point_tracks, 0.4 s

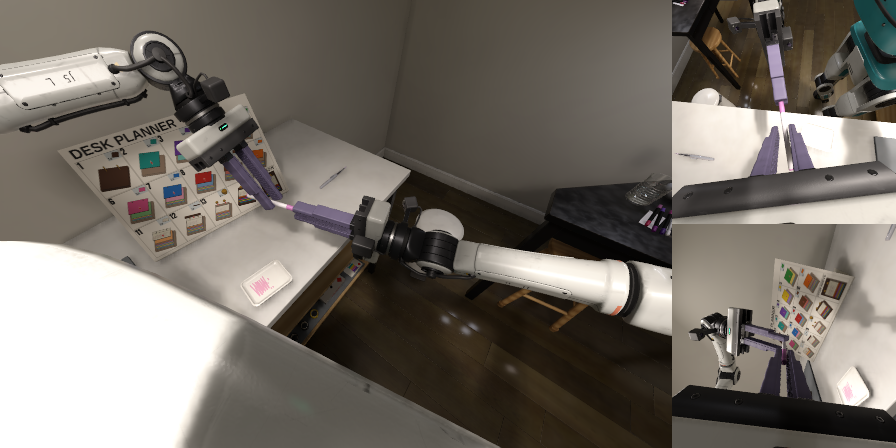R -68 -25 459, -92 -28 27, 4 63 77, 9. L -133 -51 475, 46 70 55, -40 72 -57, 18. Base. Head 24 52. Camera 1345, 0 -62 -78
0: (357.8, 228.0, 0.426)
1: (299.3, 205.4, 0.447)
2: (301.5, 215.4, 0.470)
10: (228.6, 146.8, 0.409)
11: (264.8, 204.4, 0.464)
12: (275.4, 192.2, 0.486)
base: (0.000, 0.000, 0.000)
head: (0.420, 0.900)

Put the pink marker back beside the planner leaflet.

0: (358.4, 228.0, 0.426)
1: (300.2, 207.1, 0.451)
2: (301.7, 213.9, 0.466)
10: (218.6, 144.4, 0.415)
11: (257.5, 201.3, 0.465)
12: (268.3, 189.2, 0.487)
